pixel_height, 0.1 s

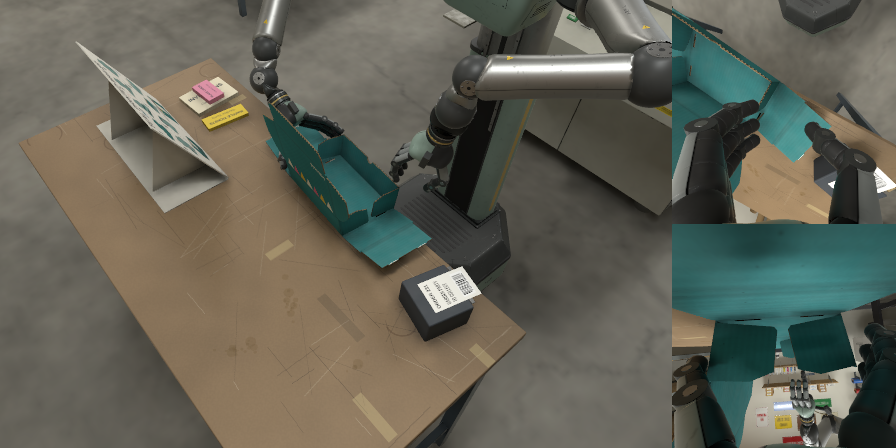R -55 1002 1025, 57 50 -65, 76 -1 65, 126, tips 0 -95 132, 23 90 136, 0 90 136, -23 92 134. L 186 882 814, -19 97 12, 85 23 -47, 52, tips 0 34 145, 23 -37 147, 0 -36 146, -23 -36 147. Base. Camera 1053, 1 79 61, 100 -1 0

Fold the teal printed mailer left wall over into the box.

R312150051500500500500t500500500i500502499m500502499r500500500 L429192160506506510503t500504500i500500499m500500500r500500500 B500500500
